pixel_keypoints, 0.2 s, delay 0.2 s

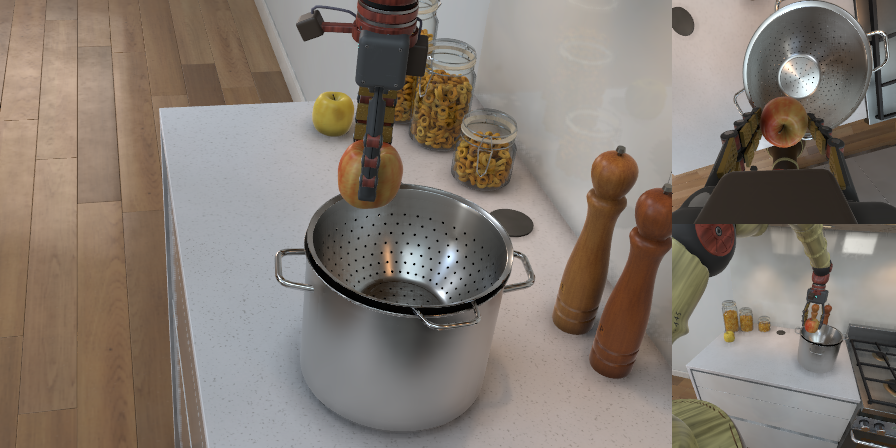R 39 -67 1080, -7 81 58, -8 57 -81, 70. Camera 833, 7 -81 -58

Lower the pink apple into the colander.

R564307461552422461553480466
